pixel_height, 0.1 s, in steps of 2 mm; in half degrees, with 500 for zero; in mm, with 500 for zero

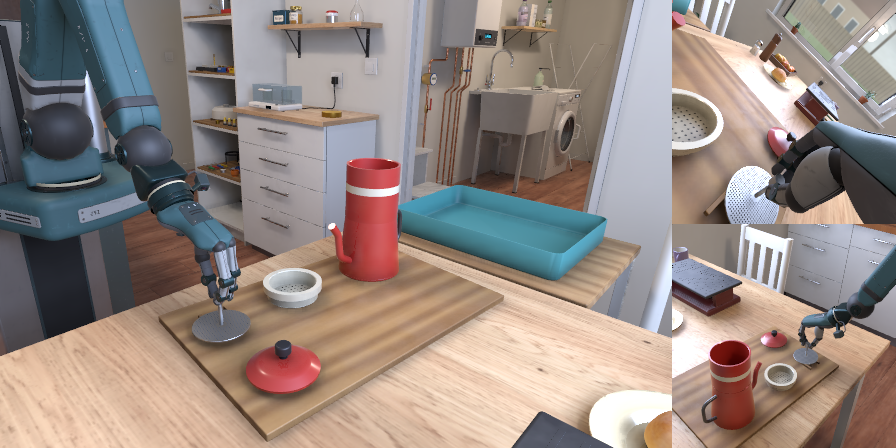R -167 333 601, 10 99 -8, 76 -12 -64, 10, tips 15 33 125, 21 59 126, 4 58 126. Camera 1162, 1 35 94, 100 -2 0

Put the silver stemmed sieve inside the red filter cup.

R218290414500500500490t501511496i499494497m500499498
